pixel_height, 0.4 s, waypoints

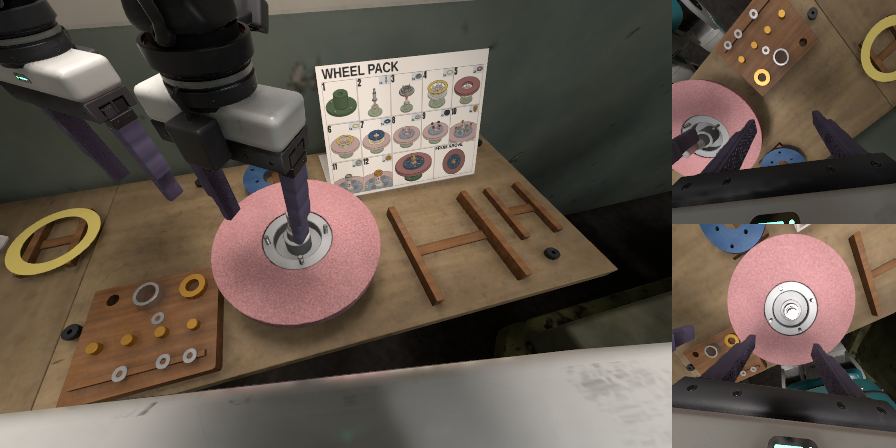R -95 254 191, -1 100 -1, 93 1 -36, 96. L -291 255 267, -1 100 -1, -93 -1 36, 96. Base. Head -5 54. Camera 482, 0 81 59, 100 0 0

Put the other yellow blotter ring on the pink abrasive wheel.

R264219227500500500500 L142179227500500500500 B517501583 E500500
